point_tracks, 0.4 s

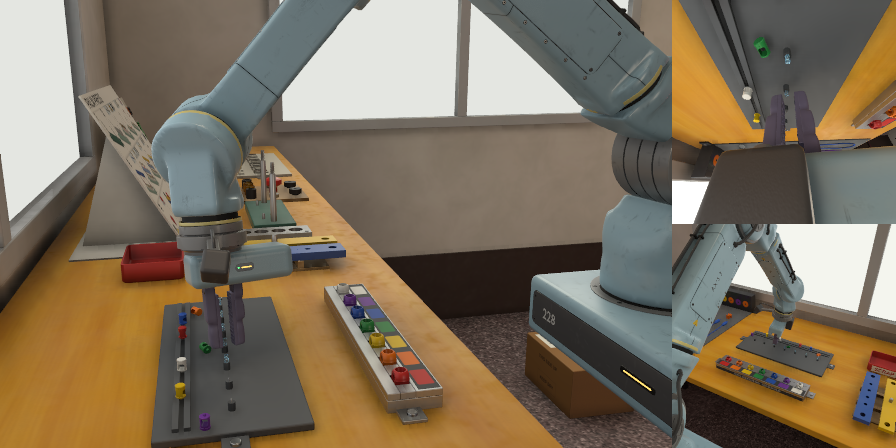R -118 114 687, 7 99 10, 91 -11 40, 11. Base. Camera 321, -1 -97 -24
0: (209.3, 217.5, 0.675)
1: (205.3, 336.1, 0.681)
2: (234.8, 330.8, 0.693)
base: (0.000, 0.000, 0.000)

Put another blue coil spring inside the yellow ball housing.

0: (210.1, 232.8, 0.679)
1: (206.2, 350.5, 0.685)
2: (235.5, 345.0, 0.697)
